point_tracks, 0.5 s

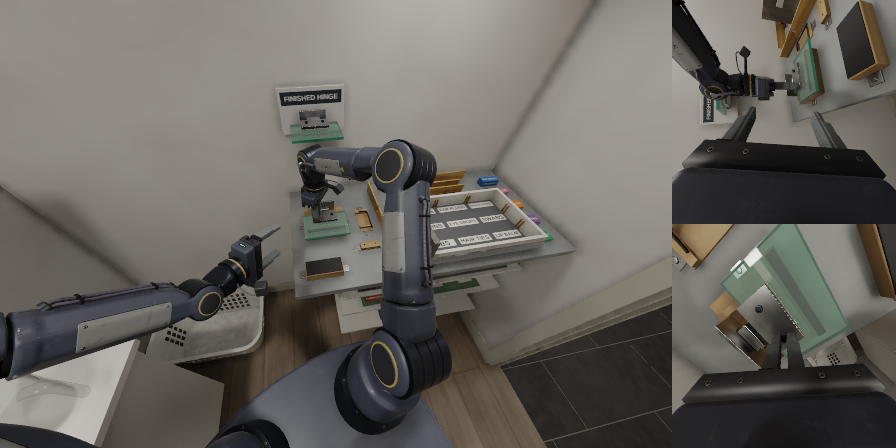R -69 -38 812, -1 67 74, -37 69 -62, 8. L -166 47 606, 45 -44 78, -14 83 55, 80. Base. Head -29 48. Camera 654, 0 -67 -74
0: (313.8, 186.2, 0.723)
1: (317.5, 209.9, 0.821)
2: (314.2, 215.0, 0.803)
10: (239.0, 266.5, 0.513)
11: (274.0, 254.2, 0.634)
12: (273.6, 225.2, 0.579)
base: (0.000, 0.000, 0.000)
head: (-0.509, 0.835)

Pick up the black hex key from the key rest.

0: (313.8, 184.3, 0.717)
1: (318.4, 207.0, 0.820)
2: (313.3, 214.9, 0.793)
10: (239.1, 266.5, 0.513)
11: (274.0, 254.2, 0.633)
12: (273.6, 225.3, 0.579)
